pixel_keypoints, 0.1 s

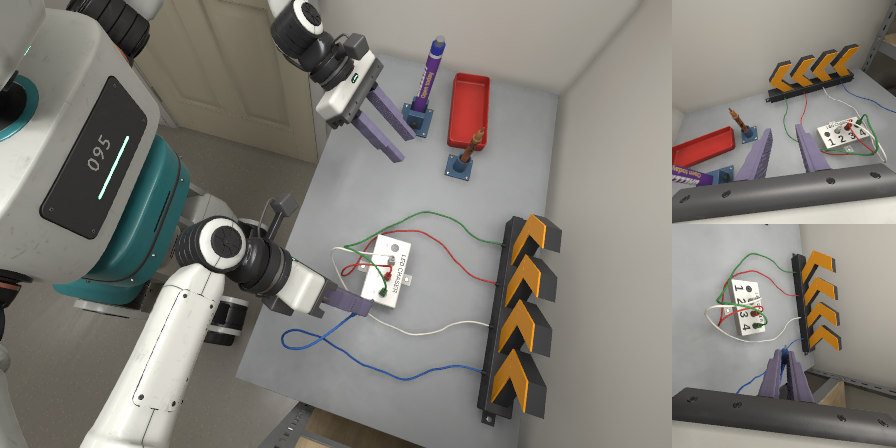R 35 128 547, 68 40 62, 59 22 -78, 11. L 120 -145 633, 69 55 47, -46 84 -31, 42. Camera 749, -1 -36 -93

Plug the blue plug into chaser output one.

R474556493525590484534590502 L530302500563400494580346507
